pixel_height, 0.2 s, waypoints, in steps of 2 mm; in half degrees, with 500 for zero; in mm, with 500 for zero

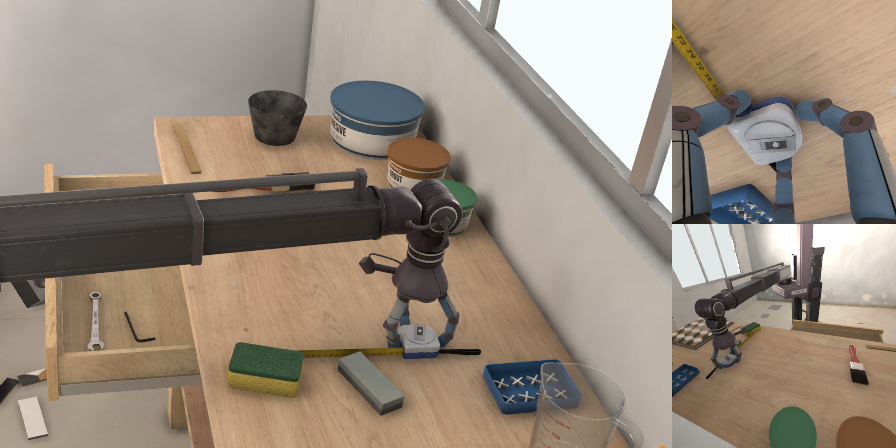R 240 1035 1344, 0 100 0, 67 0 74, 63, tips 0 -44 147, 19 11 146, -46 26 147. Camera 1935, 6 53 85, 99 -11 0

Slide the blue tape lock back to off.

R410331450500511500499t500500500i500500500m500500500
